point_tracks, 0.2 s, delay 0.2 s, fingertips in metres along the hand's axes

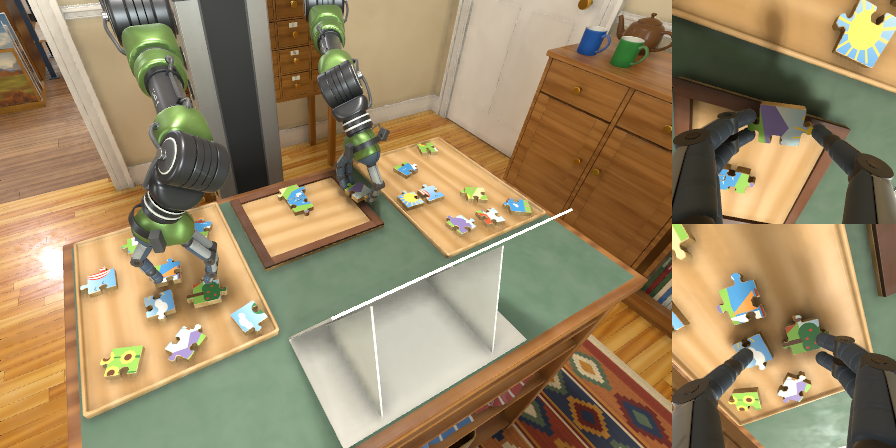R -267 87 664, -1 74 68, 99 -8 10, 69, tips 0 -43 145, 12 43 147, -12 43 147. L 54 -80 880, -1 73 69, 65 52 -55, 61, tips 0 39 145, 12 -38 146, -12 -39 147. Base. Camera 585, 2 -74 -68
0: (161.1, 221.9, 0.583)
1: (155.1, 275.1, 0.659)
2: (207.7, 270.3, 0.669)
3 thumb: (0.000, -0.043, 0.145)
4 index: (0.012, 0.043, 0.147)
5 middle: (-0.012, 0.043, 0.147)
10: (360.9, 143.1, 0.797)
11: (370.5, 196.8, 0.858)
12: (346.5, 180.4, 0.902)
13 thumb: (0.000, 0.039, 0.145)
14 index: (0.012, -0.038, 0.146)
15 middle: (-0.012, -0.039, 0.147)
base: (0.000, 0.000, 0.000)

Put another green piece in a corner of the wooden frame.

0: (145.7, 235.2, 0.565)
1: (141.4, 288.1, 0.642)
2: (195.1, 284.3, 0.649)
3 thumb: (0.000, -0.044, 0.146)
4 index: (0.012, 0.042, 0.146)
5 middle: (-0.012, 0.042, 0.147)
10: (347.3, 151.0, 0.785)
11: (353.5, 204.4, 0.846)
12: (337.9, 188.8, 0.887)
13 thumb: (0.000, 0.034, 0.145)
14 index: (0.012, -0.034, 0.146)
15 middle: (-0.012, -0.034, 0.147)
